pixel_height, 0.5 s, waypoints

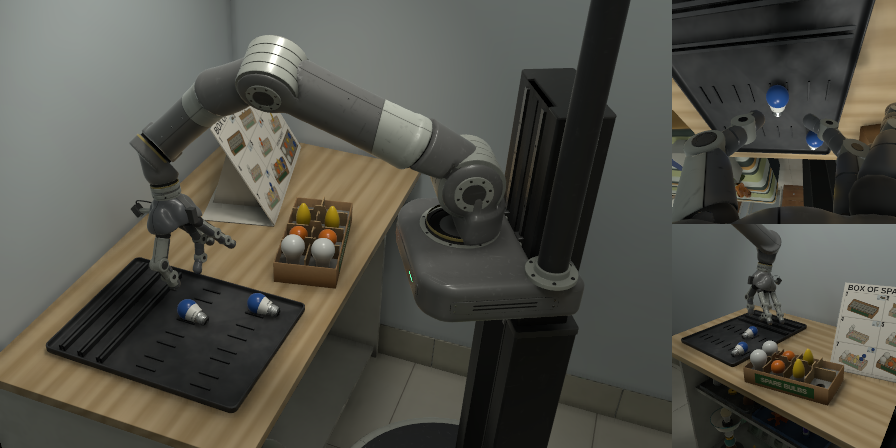R -293 1049 1363, 16 97 -19, 50 8 86, 51, tips 0 -38 176, 30 125 157, 0 36 178, -30 125 157. Base. Camera 1160, 1 56 83, 100 -3 0

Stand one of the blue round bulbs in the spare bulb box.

R178276105500506493501t500500500i500500500m500500500r500500500 B500500500
